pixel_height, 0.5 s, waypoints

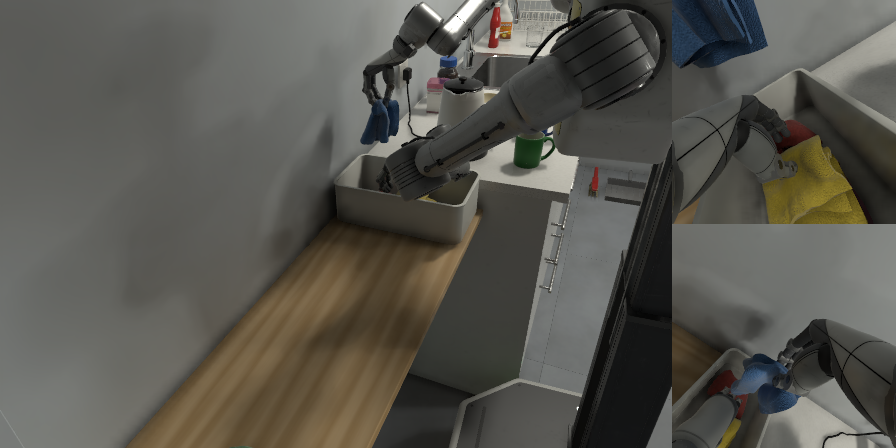R 88 486 1353, 0 100 0, -91 1 41, 8, tips 16 37 135, 25 61 135, 7 61 135, -11 55 132. L 136 733 1316, -5 98 18, 88 13 -46, 40, tips 14 -22 134, 25 -79 135, 7 -79 135, -11 -79 132. Camera 818, -3 54 84, 100 6 0

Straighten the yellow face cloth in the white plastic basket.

R379102332500500500493t503523492i498488495m500493497r500499500 L417184104491500483500t500501500i500501500m500499500r500500500
